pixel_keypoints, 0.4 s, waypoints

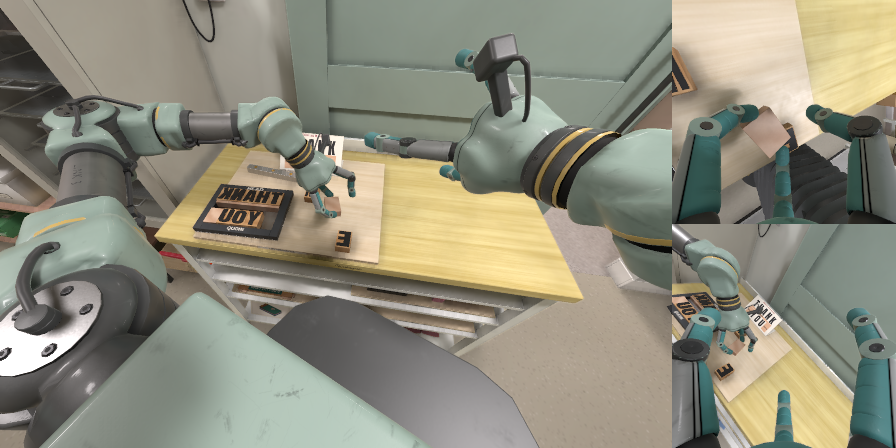R 123 -126 319, -34 -50 79, 93 -28 23, 142, tips 0 -82 147, 71 41 147, -71 41 147. L 5 -63 617, 49 50 72, 86 -40 -31, 61, tips 0 37 147, 33 -22 147, -33 -22 147. Base. Camera 546, 0 -64 -77

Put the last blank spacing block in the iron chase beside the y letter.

R678393500 L426414509469457497449470498t500500500i496503499m504504499 B500500500
